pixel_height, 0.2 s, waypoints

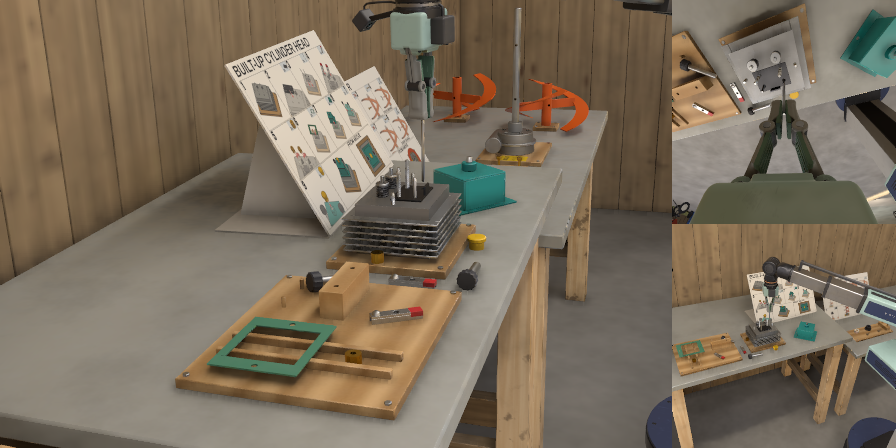R 109 252 1248, 1 100 0, 57 0 82, 4. Base. Camera 446, -1 32 95, 100 4 0

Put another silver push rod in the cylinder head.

R420121174499500500496 B500501500
